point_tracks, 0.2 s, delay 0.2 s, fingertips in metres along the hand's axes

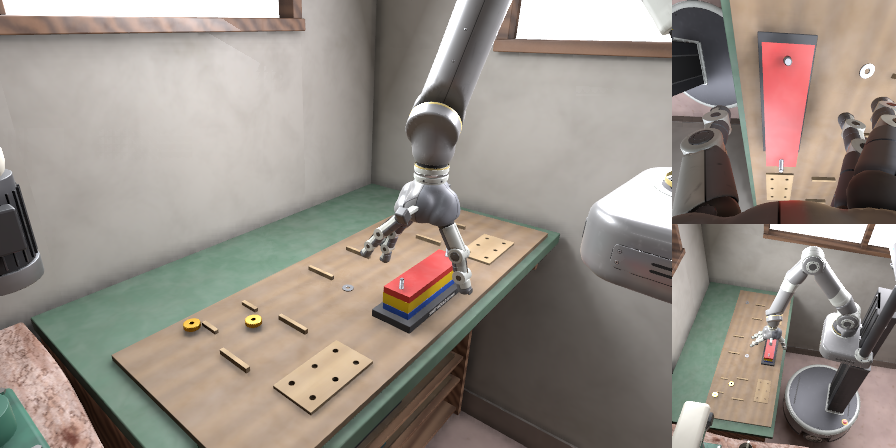R 167 82 873, 0 91 41, -75 -27 61, 152, tips 0 -87 178, 30 115 164, 0 88 179, -30 117 163. Base. Camera 516, 0 -92 -40
0: (427.2, 207.7, 0.824)
1: (463.6, 281.2, 0.820)
2: (385.6, 252.0, 0.925)
3 thumb: (0.000, -0.087, 0.178)
4 index: (0.030, 0.115, 0.164)
5 middle: (0.000, 0.088, 0.179)
6 ring: (-0.030, 0.117, 0.163)
base: (0.000, 0.000, 0.000)

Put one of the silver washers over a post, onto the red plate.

0: (427.2, 204.6, 0.824)
1: (462.8, 277.7, 0.822)
2: (386.3, 249.5, 0.924)
3 thumb: (0.000, -0.084, 0.176)
4 index: (0.030, 0.125, 0.156)
5 middle: (0.000, 0.082, 0.178)
6 ring: (-0.030, 0.125, 0.157)
